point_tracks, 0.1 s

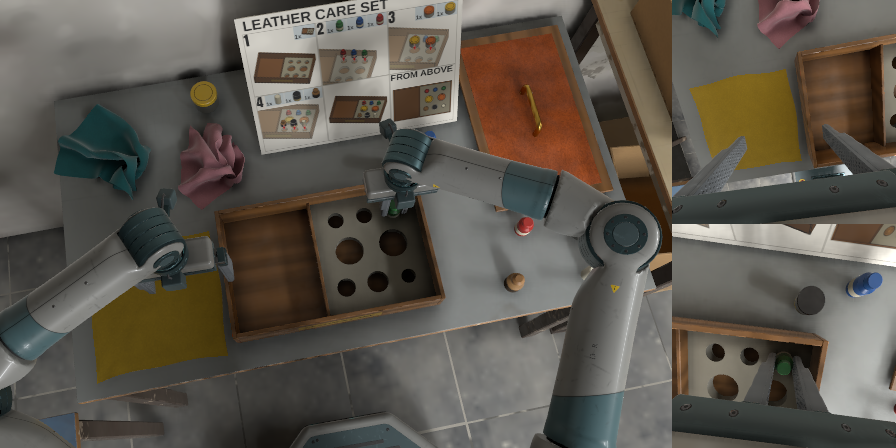R 114 -33 1293, -1 30 95, 99 -15 6, 28. L -257 98 1151, -1 30 95, 99 -16 6, 128. Base. Camera 1264, 1 -30 -95
0: (398.7, 185.0, 1.179)
1: (380.5, 208.2, 1.292)
2: (404.4, 204.5, 1.295)
10: (173.8, 262.3, 1.037)
11: (231.0, 272.0, 1.155)
12: (147.2, 285.5, 1.147)
base: (0.000, 0.000, 0.000)

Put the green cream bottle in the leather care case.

0: (398.7, 184.8, 1.177)
1: (382.1, 207.8, 1.290)
2: (402.8, 204.5, 1.293)
10: (173.7, 262.6, 1.036)
11: (230.9, 272.2, 1.155)
12: (147.1, 285.7, 1.146)
